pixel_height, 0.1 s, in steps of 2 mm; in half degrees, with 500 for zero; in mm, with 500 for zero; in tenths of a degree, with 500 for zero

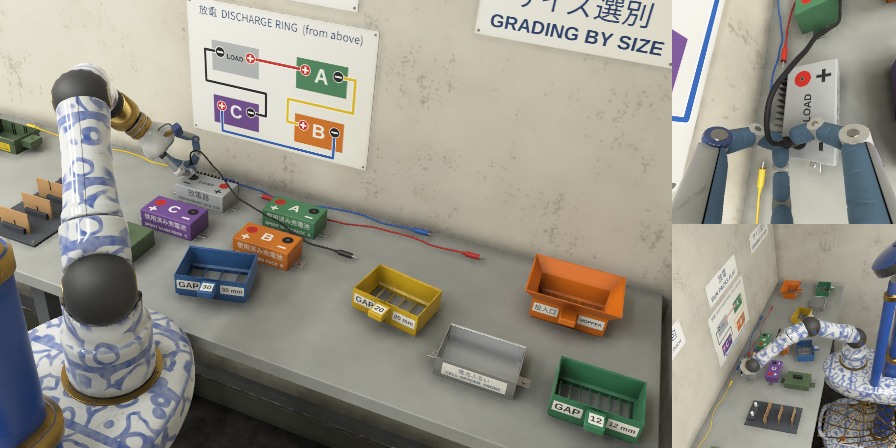R -286 770 1417, 69 70 20, -56 69 -47, 6, tips 0 -10 130, 16 6 132, -6 -1 130. Base. Camera 1690, 3 54 84, 100 -6 0

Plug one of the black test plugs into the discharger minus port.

R194169457500500500501t500515489i472491476m521491479 B500500500
